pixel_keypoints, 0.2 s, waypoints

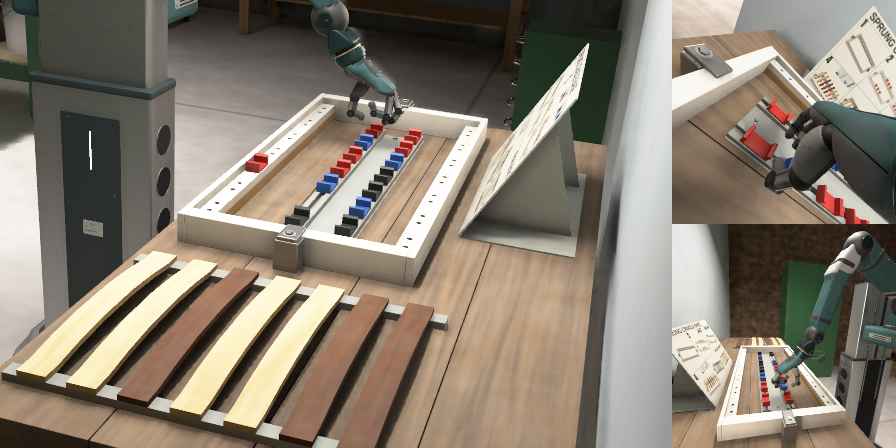R 76 -208 1991, -12 90 41, 95 22 -21, 22, tips 16 21 106, 17 73 108, 6 44 75. Base. Camera 649, 7 -91 -40

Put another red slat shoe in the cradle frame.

R543267500525347500544353500i500501501m500500500 B499500500
